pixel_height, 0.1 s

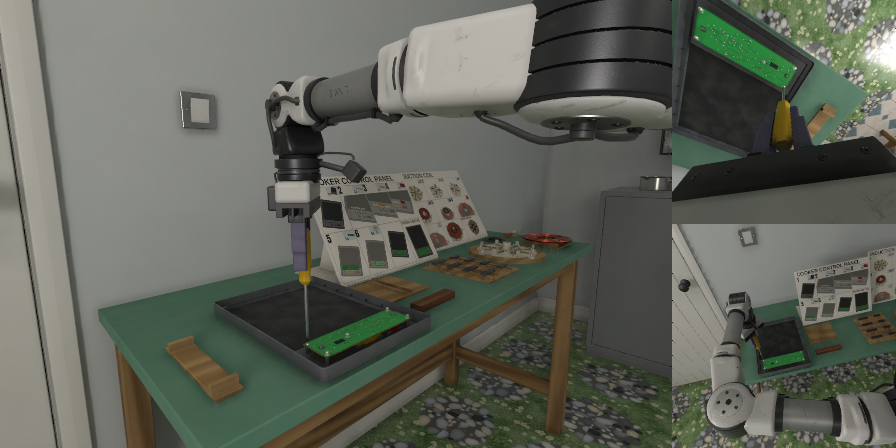R -54 143 548, 0 100 1, -9 1 -100, 19. Base. Camera 299, 0 16 99, 100 2 0

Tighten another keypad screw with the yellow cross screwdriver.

R301251168499477499491 B500500500
